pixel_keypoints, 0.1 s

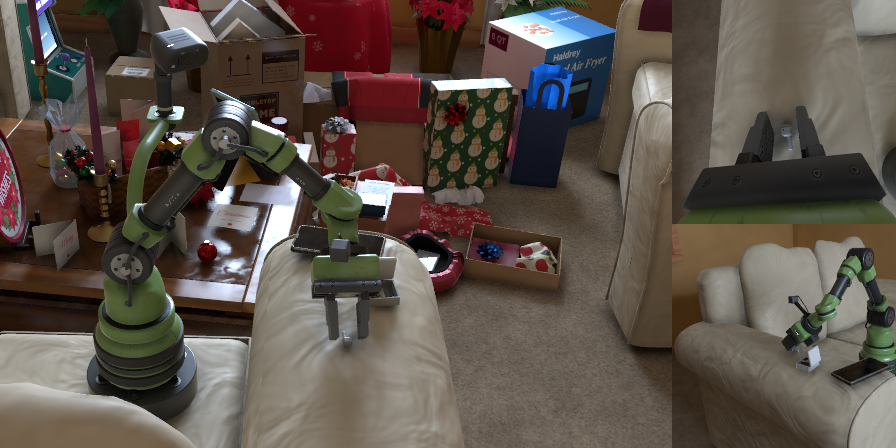R 17 150 1265, 5 97 -24, -99 2 -12, 30. Camera 840, 5 -84 -54

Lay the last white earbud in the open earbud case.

R507533500522656499501657501
